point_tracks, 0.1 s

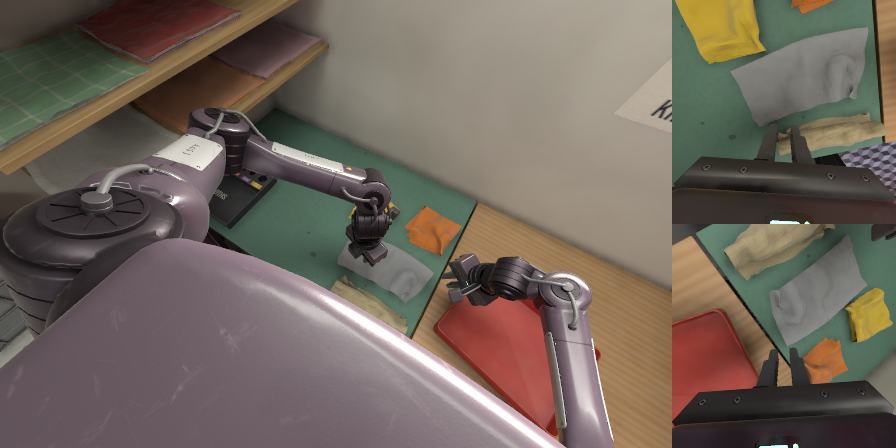R 301 150 718, -17 22 96, -46 -88 12, 16. L 78 87 760, 3 44 90, 58 72 -37, 18. Base. Head 35 59. Camera 837, 0 -51 -86
0: (479.1, 278.3, 0.603)
1: (451.8, 285.3, 0.716)
2: (444.9, 273.2, 0.720)
10: (365.8, 237.5, 0.653)
11: (366.9, 259.2, 0.753)
12: (358.6, 248.9, 0.768)
base: (0.000, 0.000, 0.000)
head: (0.608, 1.037)

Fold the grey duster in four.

0: (484.4, 274.2, 0.605)
1: (455.1, 281.1, 0.719)
2: (447.7, 269.6, 0.721)
10: (374.0, 240.6, 0.643)
11: (374.7, 261.7, 0.744)
12: (364.7, 252.5, 0.757)
